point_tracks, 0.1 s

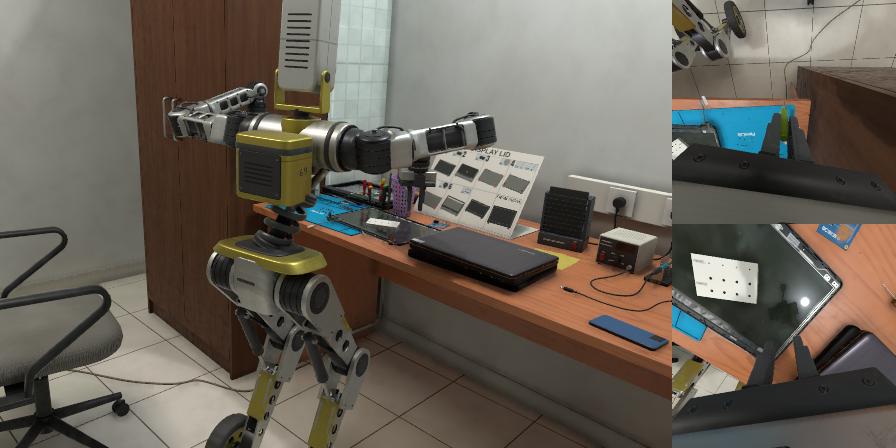R 251 -56 1822, -5 94 34, 100 2 8, 26. L -281 -260 2018, -4 96 28, -49 -26 83, 10. Base. Camera 1320, 4 -96 -29
0: (417.1, 169.3, 1.781)
1: (406.2, 205.4, 1.820)
2: (420.4, 205.8, 1.824)
10: (255.9, 115.4, 1.984)
11: (254.2, 149.0, 2.030)
12: (257.4, 150.3, 2.005)
base: (0.000, 0.000, 0.000)

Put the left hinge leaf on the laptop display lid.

0: (417.1, 169.2, 1.780)
1: (406.2, 205.4, 1.819)
2: (420.4, 205.8, 1.823)
10: (255.8, 115.3, 1.983)
11: (254.7, 149.1, 2.026)
12: (256.8, 150.0, 2.009)
base: (0.008, -0.001, -0.119)
